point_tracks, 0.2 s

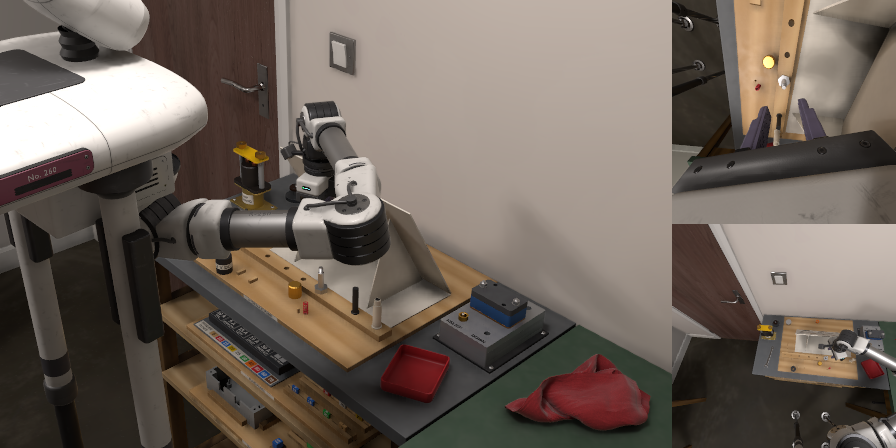R -30 1 1677, -1 87 50, 46 -44 77, 39. Base. Camera 1018, 0 -87 -50
0: (319.9, 169.1, 1.617)
1: (312.6, 230.3, 1.655)
2: (326.9, 217.1, 1.700)
base: (0.000, 0.000, 0.000)

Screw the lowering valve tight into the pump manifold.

0: (320.0, 180.9, 1.630)
1: (312.8, 241.3, 1.667)
2: (327.1, 227.8, 1.713)
base: (0.000, 0.000, 0.001)
